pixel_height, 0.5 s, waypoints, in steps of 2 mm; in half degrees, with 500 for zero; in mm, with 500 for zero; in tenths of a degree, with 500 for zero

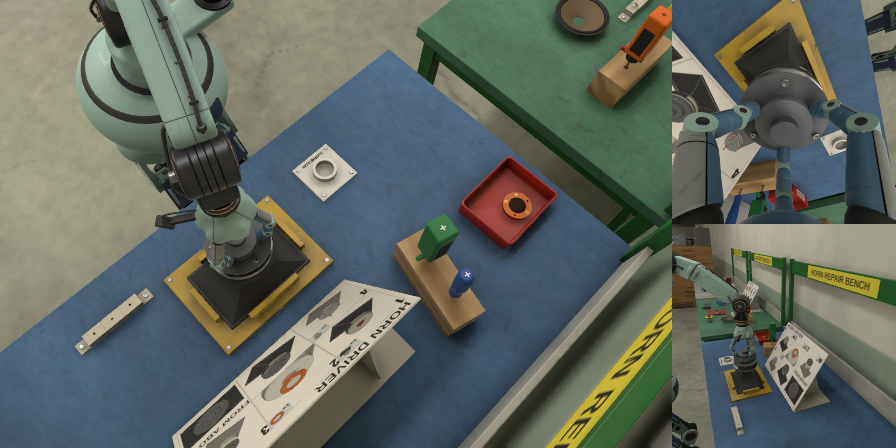R -158 881 348, 0 100 -1, 29 1 96, 62, tips 0 -39 146, 34 19 146, -35 19 146. Base. Camera 1909, 1 92 39, 100 -1 0

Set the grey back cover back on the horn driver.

R235239513500498500485t500516496i478488492m522488493
